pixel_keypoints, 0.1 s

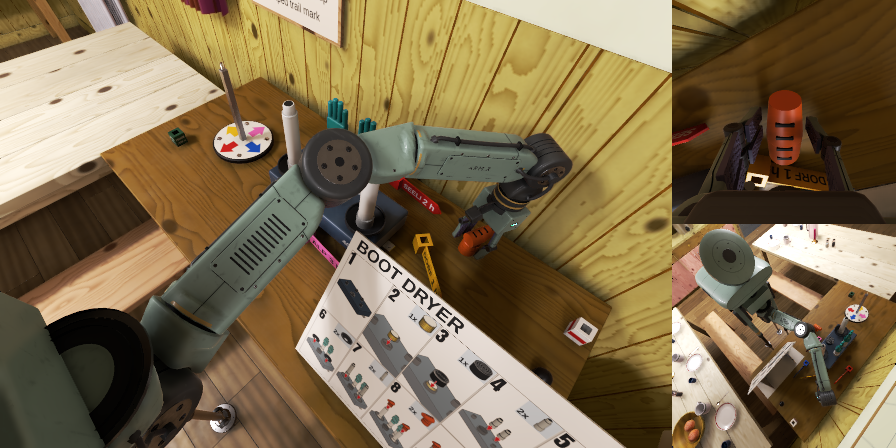R 315 40 719, -12 59 80, 37 77 -52, 56. Base. Camera 647, 2 -57 -82

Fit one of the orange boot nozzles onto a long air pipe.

R662475498629512489640536509 B500500500
